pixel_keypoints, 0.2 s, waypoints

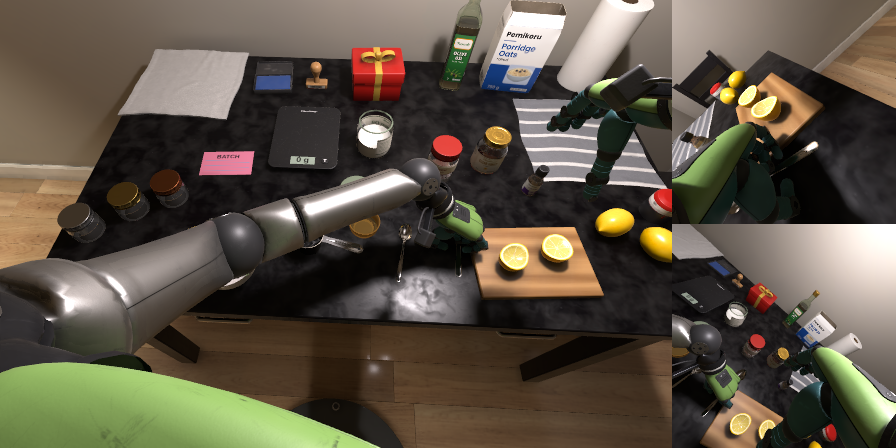R 309 -89 469, 0 53 85, -2 -85 53, 96, tips 15 -12 123, 21 106 124, 4 106 125, -13 107 122, -28 104 102. L 249 55 766, 3 54 84, -98 -13 12, 16, tips 17 -25 106, 17 -69 107, 6 -43 74, -10 -40 66, -21 -39 60. Camera 687, 0 -53 -85

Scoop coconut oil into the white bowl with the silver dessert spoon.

R801274499 L632492503606537504626540503t500501500i500500501m500500500r500500500l500500500
